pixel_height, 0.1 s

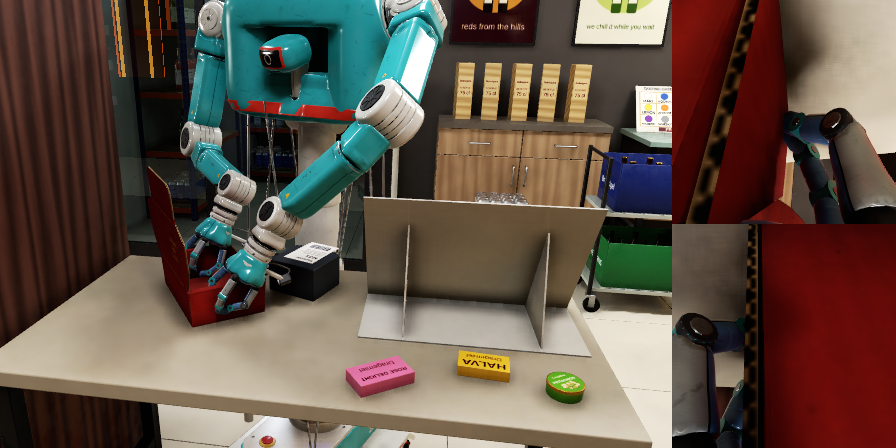R -319 513 1208, -42 85 -31, -20 -42 -88, 26, tips 0 -24 120, 16 0 118, 0 16 118, -24 0 120. L -220 505 1001, -54 82 -17, 81 46 -36, 10, tips 0 5 120, 18 0 119, 0 -18 121, -7 0 121. Base. Camera 535, 0 31 95, 100 -1 0

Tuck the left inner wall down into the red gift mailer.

R194267025497499505520t500490504i512500504m500512504r492500503 L220308029500502500490t496476478i476506482m489524486r528507478 B500500500
